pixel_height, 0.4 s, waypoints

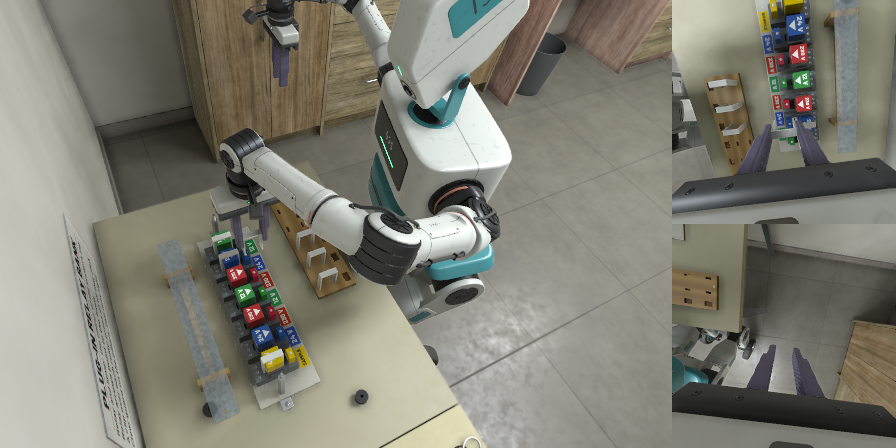R -82 760 1075, 0 100 0, -45 0 89, 31. L -105 797 553, 0 100 1, -89 1 -46, 43. Base. Camera 952, 8 80 60, 100 -10 0

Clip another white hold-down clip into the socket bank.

R279077192501500500500 L234257148499500500490 B500500500
